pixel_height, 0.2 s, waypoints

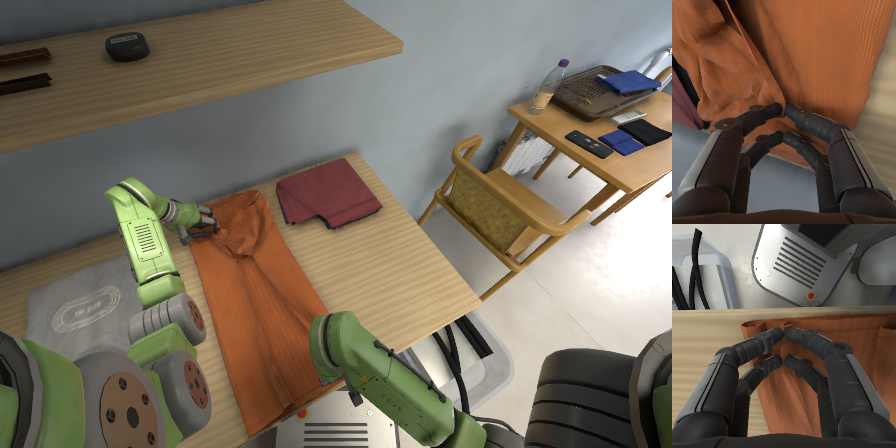R 3 719 112, 0 100 0, -89 0 -46, 0, tips 18 -7 145, 18 9 146, -18 7 146, -18 -9 146. L -379 699 486, 26 91 33, -86 38 -35, 0, tips 18 7 146, 18 -10 146, -18 -6 145, -18 5 145. Base. Head 0 54. Camera 745, 0 81 58, 100 0 0

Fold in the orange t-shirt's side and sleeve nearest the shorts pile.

R336365025500500500533t500481502i500517501m500519501r500484501 L209226046500500500528t500517500i500487500m500485501r500516501 B500500500
